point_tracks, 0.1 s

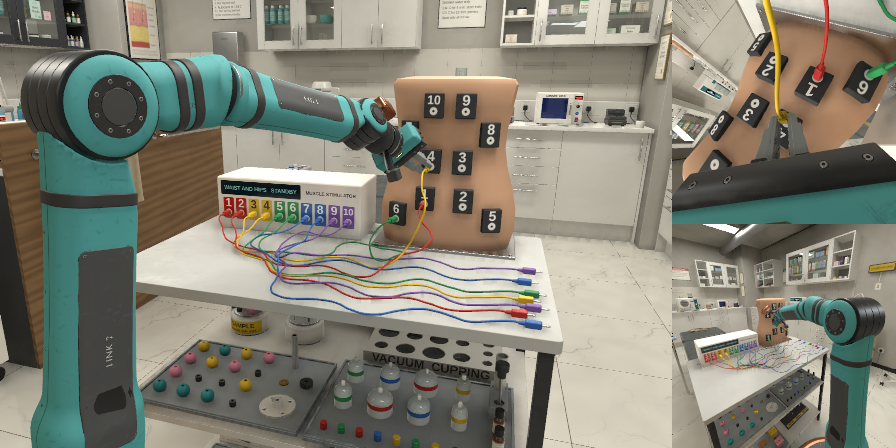R 201 -134 1177, 67 30 68, -70 57 44, 12. Camera 411, 0 -96 -27
0: (391.0, 144.1, 1.096)
1: (427.5, 160.7, 1.170)
2: (416.8, 169.3, 1.184)

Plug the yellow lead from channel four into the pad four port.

0: (392.7, 143.7, 1.109)
1: (426.7, 161.7, 1.186)
2: (420.1, 167.0, 1.195)
